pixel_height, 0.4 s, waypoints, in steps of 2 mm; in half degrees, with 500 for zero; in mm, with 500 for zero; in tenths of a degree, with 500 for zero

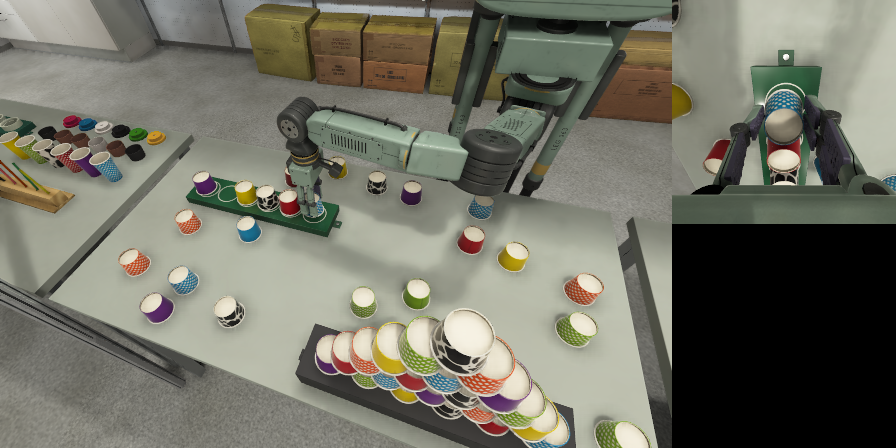R -100 622 570, 0 100 0, -33 0 -94, 50. Base. Camera 1517, -5 78 62, 100 7 0

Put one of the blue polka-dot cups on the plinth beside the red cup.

R313202444500500500499 B500500500
